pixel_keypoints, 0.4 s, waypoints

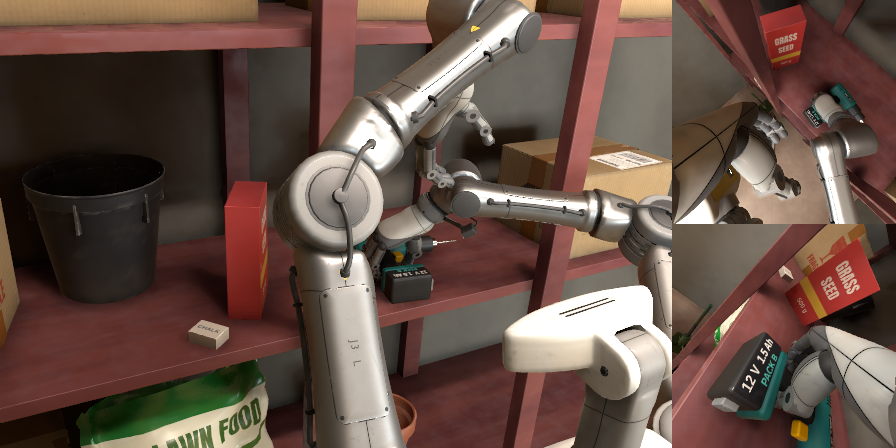R 107 95 1259, -11 75 65, -97 6 -24, 35, tips 14 22 134, 23 74 135, 7 73 135, -11 72 132. L 197 -108 972, 58 53 62, 76 -63 -18, 69, tips 12 -8 134, 25 -93 136, 6 -93 135, -11 -94 131. Camera 612, 4 -92 -39

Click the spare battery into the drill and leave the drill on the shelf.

R563505503561570501541572504t500499500i500500500m499500500r500501500 L587321502649366502601424502t500500500i500500500m500500500r500500500
